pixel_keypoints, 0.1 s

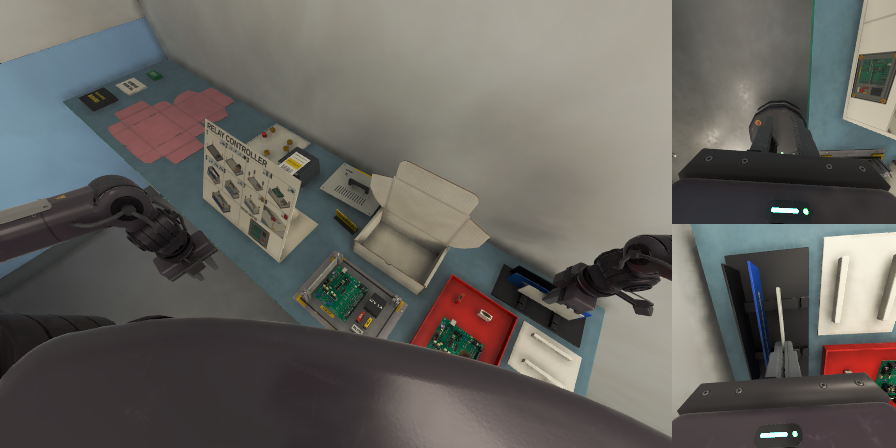R 585 203 664, 0 53 85, -61 68 -42, 1. L -334 121 625, 0 53 85, 73 -58 36, 30. Base. Head 10 58. Camera 741, 0 -53 -85

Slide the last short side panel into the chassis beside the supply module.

R761580438719600446718607450 L345538499379559499361578500 B500500500 E500500
